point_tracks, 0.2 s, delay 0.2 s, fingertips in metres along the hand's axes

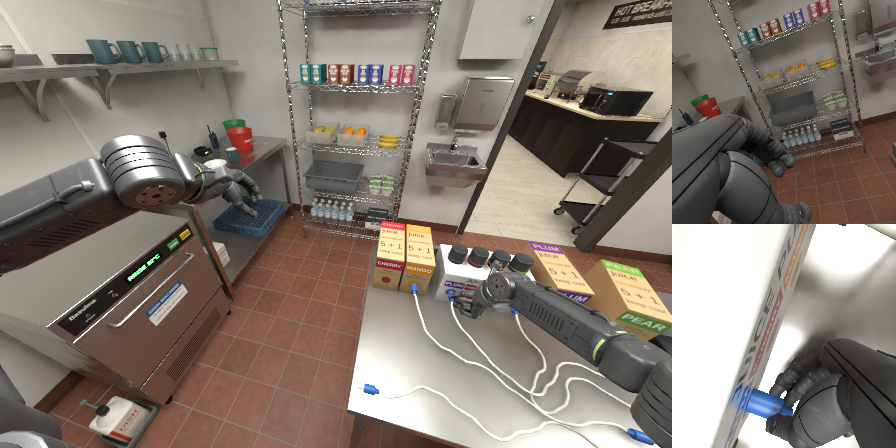R 375 237 715, -59 11 80, 54 79 29, 11, tips 10 28 104, 20 53 105, 5 50 105, -8 36 47, -18 35 43. L -171 -39 469, 38 58 72, 9 75 -65, 32, tips 13 -17 104, 20 -62 105, 5 -62 105, -8 -34 55, -18 -33 50. Base. Camera 682, 0 -80 -61
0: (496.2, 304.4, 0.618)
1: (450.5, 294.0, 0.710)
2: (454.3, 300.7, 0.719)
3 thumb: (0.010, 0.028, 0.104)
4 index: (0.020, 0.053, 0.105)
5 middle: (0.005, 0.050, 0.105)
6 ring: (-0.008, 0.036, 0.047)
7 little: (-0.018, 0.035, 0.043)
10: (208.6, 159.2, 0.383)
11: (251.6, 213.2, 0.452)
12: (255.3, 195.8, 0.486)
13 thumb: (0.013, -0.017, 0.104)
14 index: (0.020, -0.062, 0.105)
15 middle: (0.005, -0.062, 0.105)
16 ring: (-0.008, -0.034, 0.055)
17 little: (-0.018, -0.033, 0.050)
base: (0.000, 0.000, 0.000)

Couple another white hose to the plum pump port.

0: (496.2, 305.0, 0.618)
1: (451.1, 295.9, 0.711)
2: (453.6, 300.2, 0.717)
3 thumb: (0.015, 0.044, 0.098)
4 index: (0.018, 0.045, 0.103)
5 middle: (0.005, 0.045, 0.101)
6 ring: (-0.008, 0.034, 0.049)
7 little: (-0.017, 0.034, 0.045)
10: (207.6, 159.3, 0.381)
11: (251.0, 213.3, 0.451)
12: (254.8, 195.8, 0.485)
15 middle: (0.005, -0.061, 0.105)
16 ring: (-0.008, -0.033, 0.055)
17 little: (-0.017, -0.033, 0.050)
